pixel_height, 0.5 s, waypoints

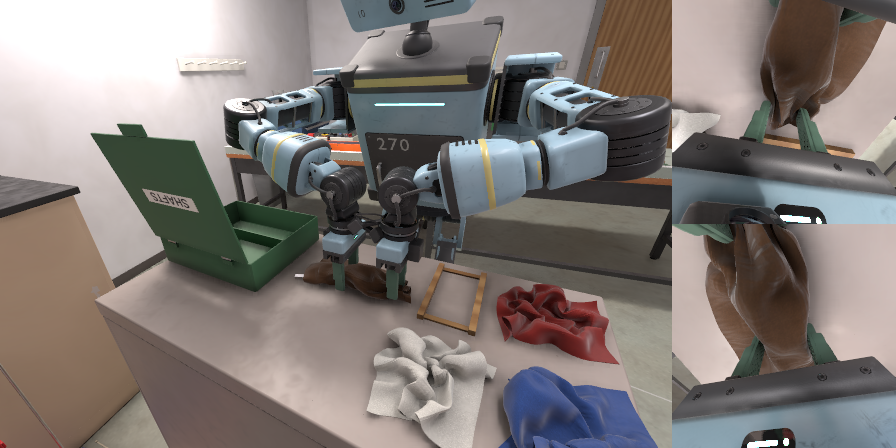R 4 406 563, 0 100 0, -47 0 -88, 55. L 104 395 508, 0 100 0, 48 0 88, 38. Base. Camera 420, -2 44 90, 100 5 0

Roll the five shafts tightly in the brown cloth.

R345261051500500500504 L396272055500500500513
